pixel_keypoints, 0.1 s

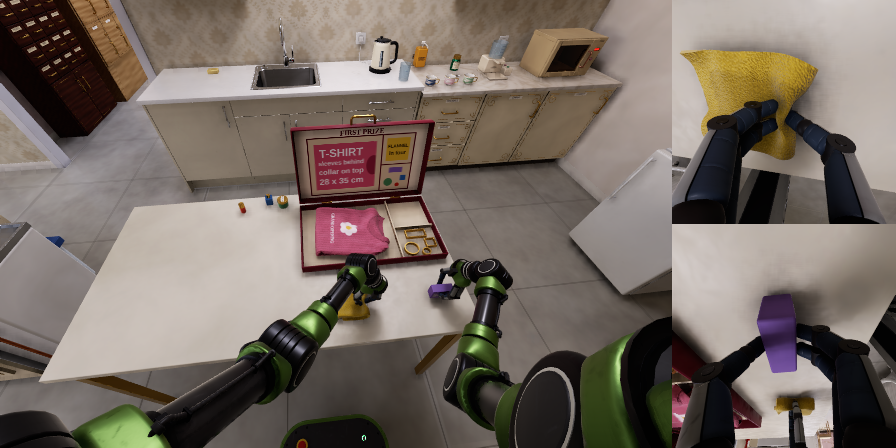R 392 241 969, -26 65 71, 9 75 -65, 28, tips 0 -26 145, 12 19 146, -12 19 146. L 103 277 958, -18 65 74, 98 12 14, 6, tips 0 9 146, 12 -14 148, -12 -13 147. Base. Head -6 49. Camera 937, 0 -66 -75

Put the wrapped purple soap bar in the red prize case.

R625568488605587484607600494t500508498i500494498m500494498 L536585489529609489525609491t500489496i500511496m500508497 B500500500
